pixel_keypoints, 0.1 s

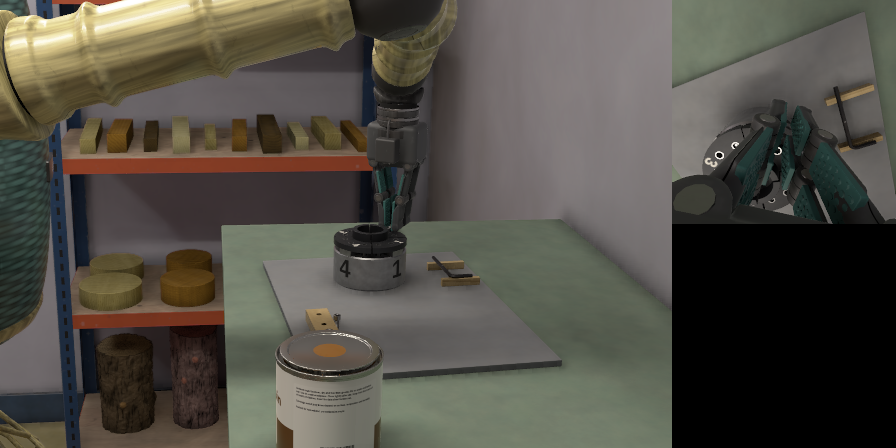R 91 -13 1522, -2 96 29, 90 14 -41, 8. Base. Camera 517, 2 -96 -29

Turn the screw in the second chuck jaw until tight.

R565374497557486498567490495 B500500500
